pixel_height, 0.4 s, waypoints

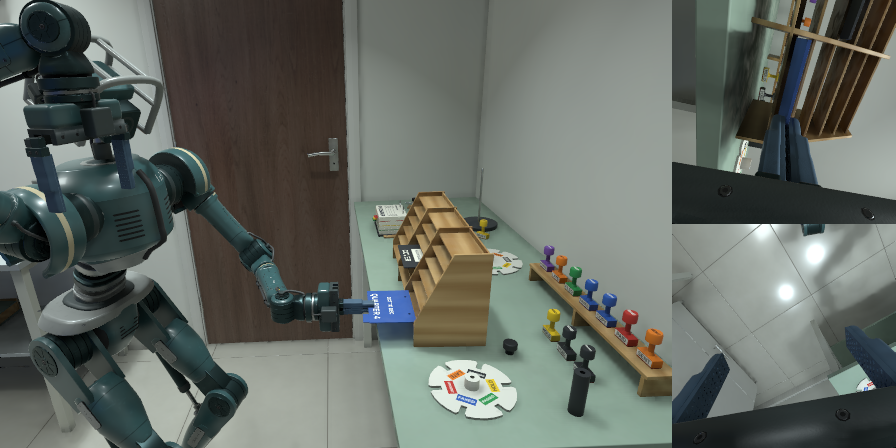R -345 147 590, 0 100 0, 33 0 94, 110. L 59 537 915, 100 0 -4, 0 -100 0, 1. Base. Camera 594, -1 33 94, 100 4 0

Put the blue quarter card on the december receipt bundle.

L342294065500500499499 B500500500
